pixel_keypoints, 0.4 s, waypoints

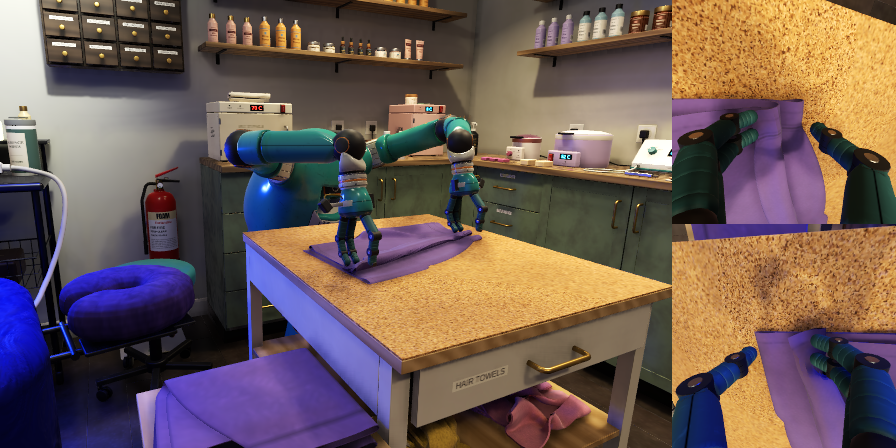R 52 71 949, 11 99 2, -52 4 85, 59, tips 0 -39 145, 12 37 147, -12 37 147. L 367 6 1264, 10 99 4, 53 -2 -85, 58, tips 0 38 146, 12 -37 147, -12 -37 147. Base. Camera 1102, 1 -97 -22

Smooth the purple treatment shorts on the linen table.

R517465501536550495514551500t500498500i500502500m500502500 L625438502643501495618503501t500502500i500497500m500497500 B500500500
